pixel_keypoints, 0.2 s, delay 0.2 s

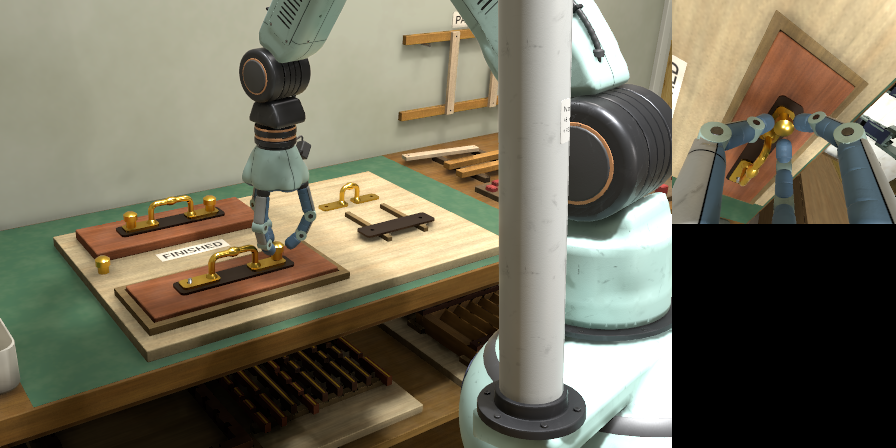R -89 24 1194, -2 92 39, 60 33 -73, 25, tips 0 -20 146, 17 10 146, -18 10 147. Base. Camera 575, 2 -92 -40

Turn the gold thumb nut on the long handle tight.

R439411501437518500443532502t500504500i496498500m505497499
